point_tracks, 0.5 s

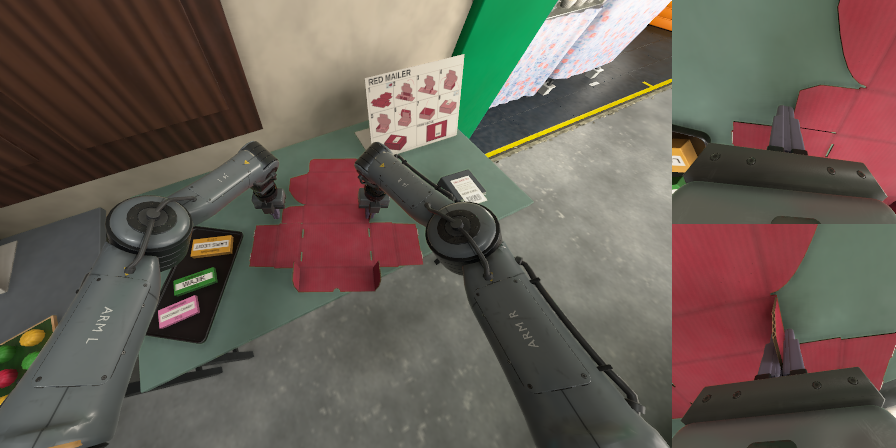R 119 -37 817, 0 47 88, 100 -1 1, 6. L -213 -35 819, 0 47 88, 100 -1 1, 0. Base. Head 0 62. Camera 732, 0 -47 -88
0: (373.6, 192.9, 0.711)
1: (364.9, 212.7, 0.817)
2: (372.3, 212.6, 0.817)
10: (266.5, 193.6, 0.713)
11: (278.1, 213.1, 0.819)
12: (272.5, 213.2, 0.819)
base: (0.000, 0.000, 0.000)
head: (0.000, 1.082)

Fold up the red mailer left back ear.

0: (373.6, 193.5, 0.713)
1: (365.7, 213.2, 0.819)
2: (371.3, 213.1, 0.819)
10: (271.1, 195.5, 0.721)
11: (282.1, 214.6, 0.827)
12: (276.4, 214.6, 0.826)
